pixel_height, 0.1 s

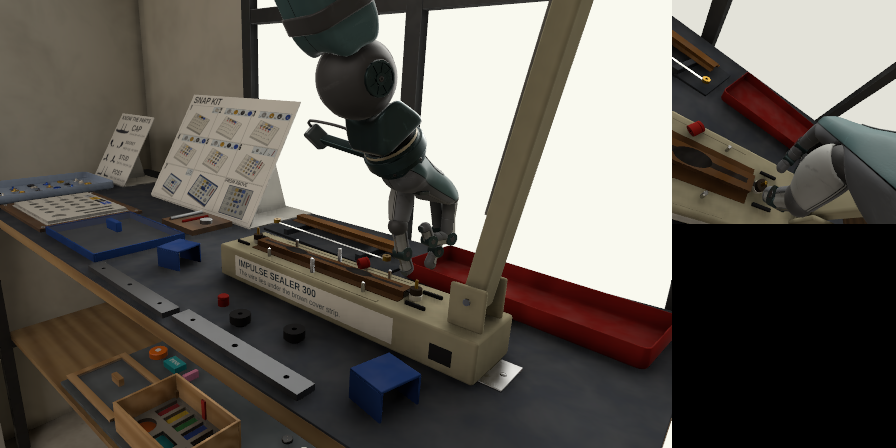R 106 203 542, 0 100 0, 84 0 54, 11, tips 15 28 124, 15 65 125, 6 43 75. Base. Camera 310, 1 28 96, 100 -3 0

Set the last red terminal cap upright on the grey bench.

R414257107501501500501t500500500i500501500m500500500 B500500500
